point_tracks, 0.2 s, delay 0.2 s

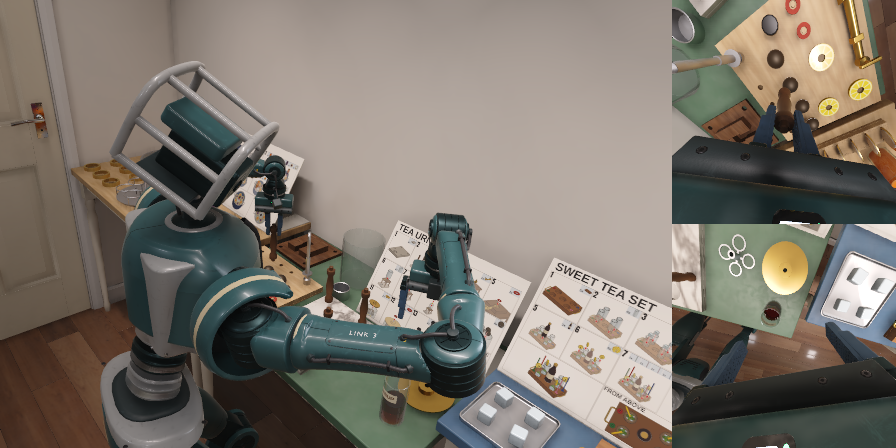R 196 196 1019, -7 89 46, 96 19 -22, 110. L -193 21 1530, -7 88 46, -100 -8 -1, 23. Base. Camera 907, 7 -89 -45
0: (439.4, 268.8, 0.964)
1: (398.6, 310.4, 1.034)
2: (461.4, 325.3, 1.005)
10: (273.5, 194.6, 1.475)
11: (265.9, 229.2, 1.530)
12: (279.9, 230.3, 1.530)
base: (0.000, 0.000, 0.000)

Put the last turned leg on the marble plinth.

0: (439.5, 268.7, 0.965)
1: (398.7, 310.3, 1.034)
2: (461.5, 325.2, 1.005)
10: (282.0, 209.4, 1.394)
11: (277.5, 245.9, 1.449)
12: (284.6, 246.4, 1.449)
